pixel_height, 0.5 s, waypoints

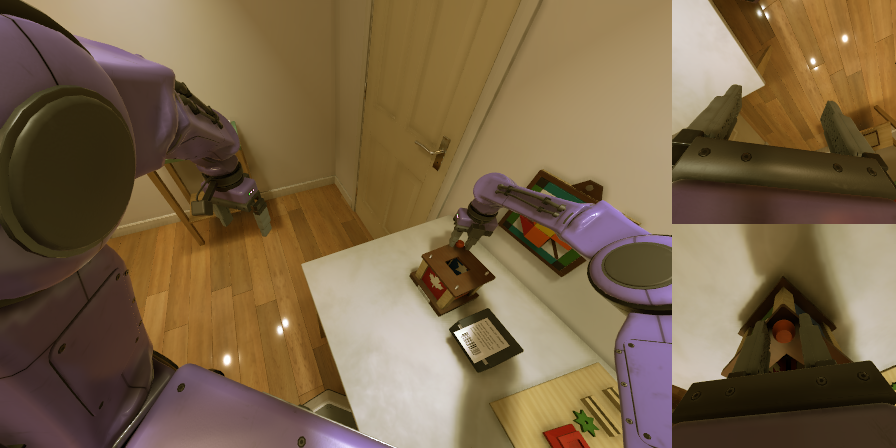R 391 560 432, 0 100 0, 96 0 -27, 36. L -210 386 354, 0 100 0, -95 0 30, 94. Base. Camera 715, 0 74 68, 100 0 0

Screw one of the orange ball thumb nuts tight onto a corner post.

R459242155500516500482 L245223329 B500500500
